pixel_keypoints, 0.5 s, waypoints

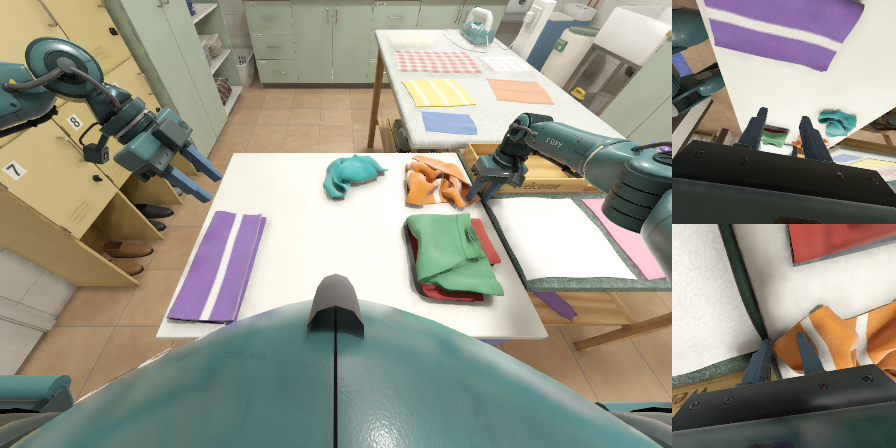R 402 -77 696, -10 62 78, -99 -6 -8, 35. L -230 -70 443, 48 56 68, 4 -78 62, 45. Base. Head 0 52. Camera 1335, 0 -62 -78

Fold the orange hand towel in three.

R665408502645460501630458501 L306360501
